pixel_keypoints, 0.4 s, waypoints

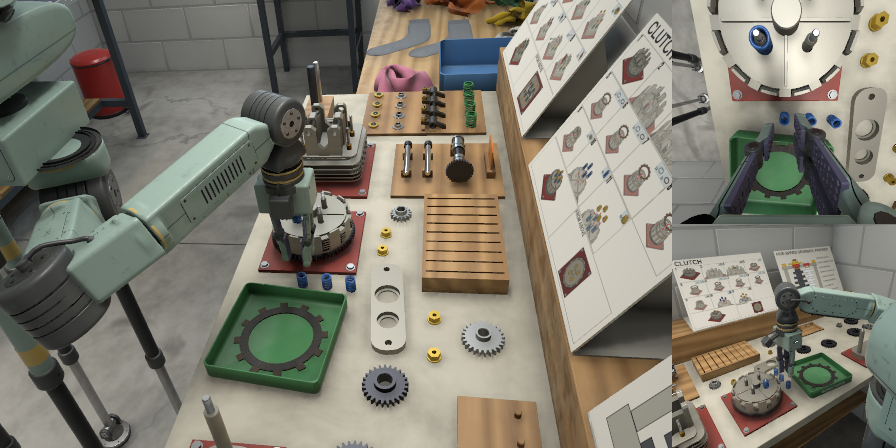R -66 43 953, 9 78 62, 99 2 -17, 25. Base. Camera 691, -9 -79 -61

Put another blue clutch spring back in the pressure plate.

R454485529451567526476568527 B500500500
